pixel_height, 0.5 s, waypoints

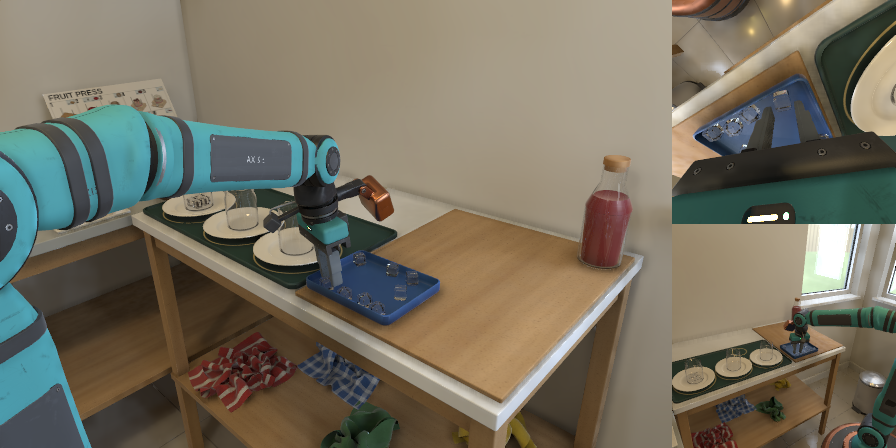R -27 457 825, 11 99 6, -48 0 88, 29. Camera 500, -2 40 92, 100 4 0

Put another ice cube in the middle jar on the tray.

R330274042501500500489
